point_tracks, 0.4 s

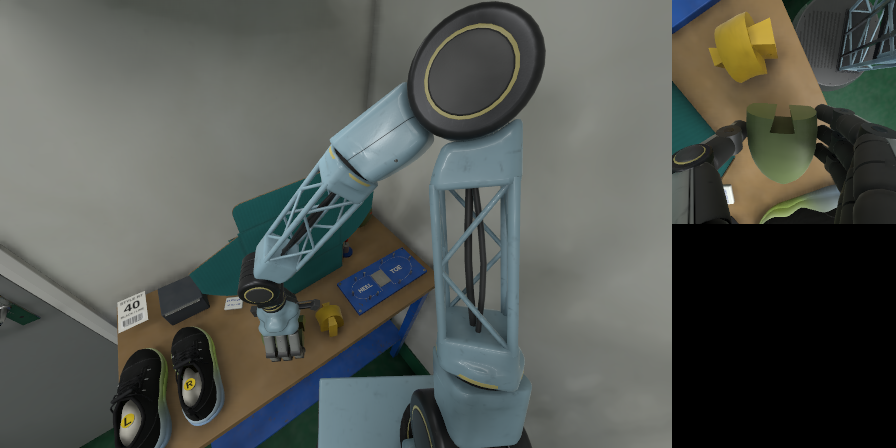R -125 304 711, 10 70 70, 3 71 -71, 89, tips 0 -59 176, 30 48 178, 0 53 178, -30 54 178. Base. Camera 811, 0 -71 -71
0: (279.4, 311.6, 0.626)
1: (292.1, 312.4, 0.749)
2: (288.5, 351.6, 0.672)
3: (0.000, -0.059, 0.176)
4: (0.030, 0.048, 0.178)
5: (0.000, 0.053, 0.178)
6: (-0.030, 0.054, 0.178)
base: (0.000, 0.000, 0.000)

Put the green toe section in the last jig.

0: (295.5, 283.9, 0.619)
1: (312.5, 295.1, 0.729)
2: (294.6, 324.1, 0.669)
3: (0.000, -0.037, 0.174)
4: (0.030, 0.039, 0.177)
5: (0.000, 0.038, 0.177)
6: (-0.030, 0.038, 0.177)
base: (0.000, 0.000, 0.001)
